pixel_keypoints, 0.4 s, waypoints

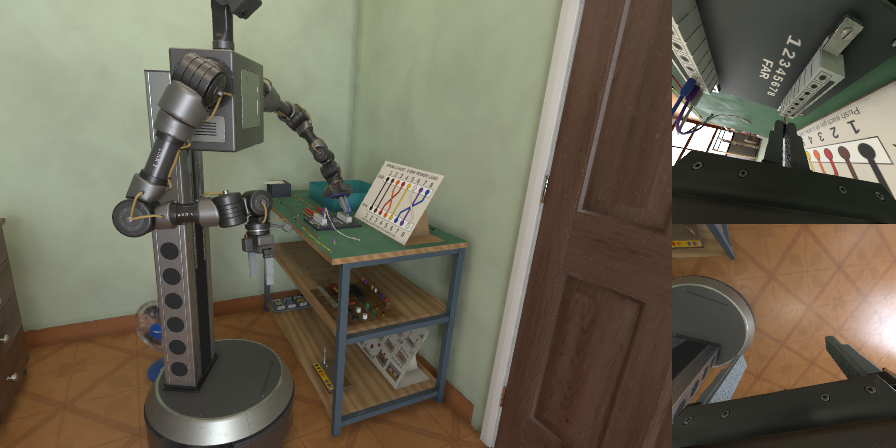R -210 148 1088, 5 99 9, 53 5 -84, 110. L 48 -61 1686, 35 88 -33, 83 -12 55, 5. Base. Camera 1265, 5 -96 -28

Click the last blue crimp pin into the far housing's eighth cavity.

R422514500 L500446502510481500509481505 B500500500
